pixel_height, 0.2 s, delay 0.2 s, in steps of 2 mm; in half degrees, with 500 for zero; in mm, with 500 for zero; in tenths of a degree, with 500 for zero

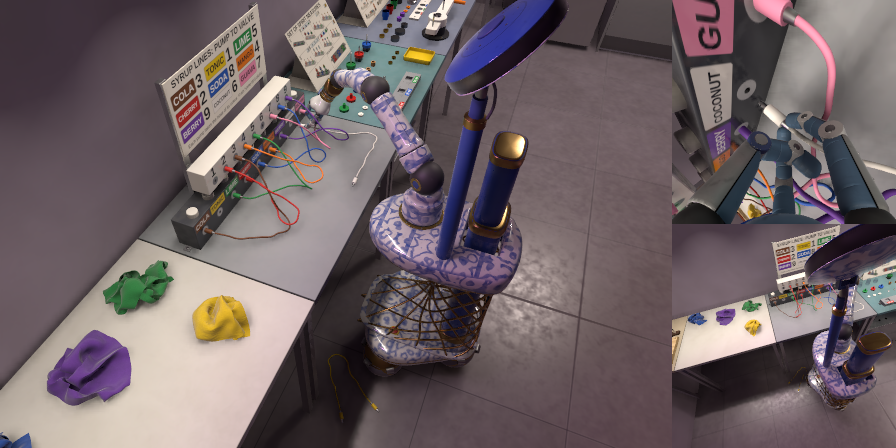R -140 1253 1703, -56 83 -5, 73 47 -49, 18, tips 0 28 100, 9 6 147, -11 6 146. Base. Camera 2169, -1 74 67, 100 1 0

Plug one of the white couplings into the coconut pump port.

R305124456500500500485t500500500i492499496m509500496 B500500500
